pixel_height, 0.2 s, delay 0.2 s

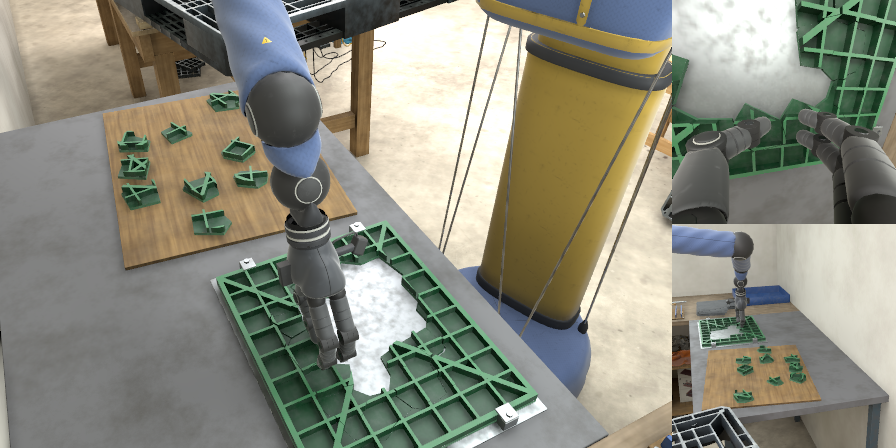R -17 703 548, 11 97 -22, 42 -25 -87, 34, tips 0 -29 176, 15 28 178, -15 28 178. Base. Camera 754, 0 65 76, 100 0 0

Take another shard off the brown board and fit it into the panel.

R324337061499500500503t500497501i500499500m500500500 B500500500
